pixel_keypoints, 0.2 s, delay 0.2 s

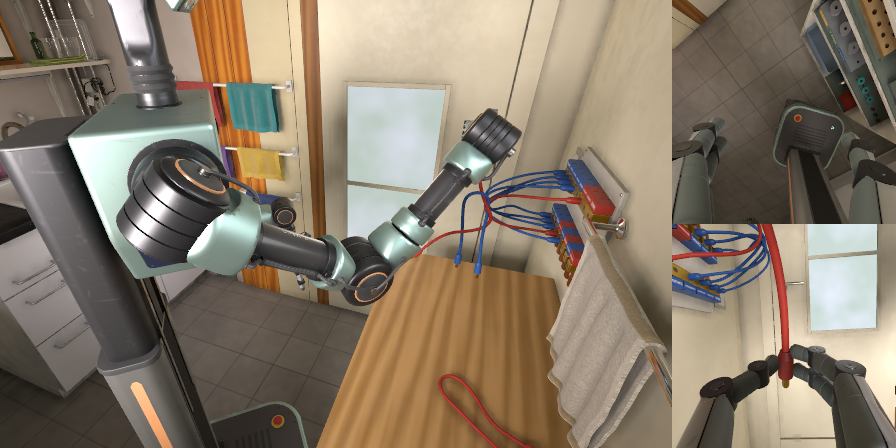R 346 -211 770, 38 -28 88, -92 -18 34, 10, tips 0 -12 144, 12 14 146, -12 15 146. L -148 165 1125, 4 86 51, 54 41 -74, 126, tips 0 73 146, 12 -72 147, -12 -72 147. Base. Camera 1523, -2 -86 -51

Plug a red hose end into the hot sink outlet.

R651364497650360503642360498t500530480i500474487m500472486 L464502489480561479473539478t500484500i500520500m500520500 B500500500
